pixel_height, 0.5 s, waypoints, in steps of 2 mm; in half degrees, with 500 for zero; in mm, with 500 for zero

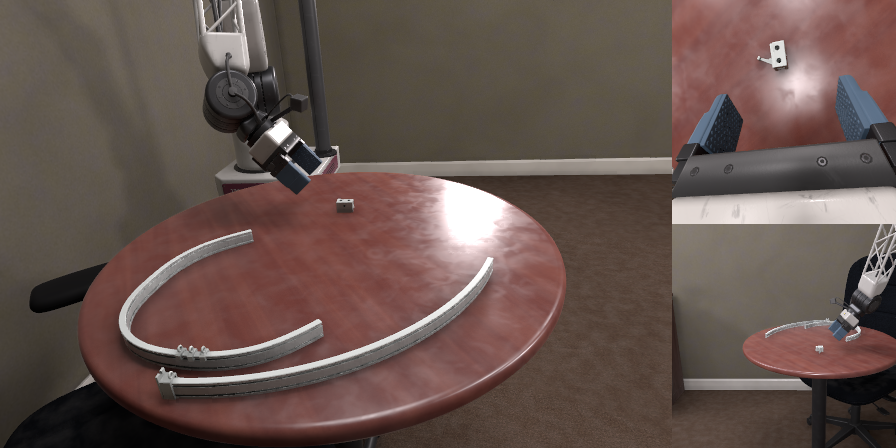R -84 274 817, 66 74 -12, -18 0 -98, 94. Camera 1134, -4 43 90, 100 10 0

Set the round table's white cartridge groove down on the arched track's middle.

R329178423
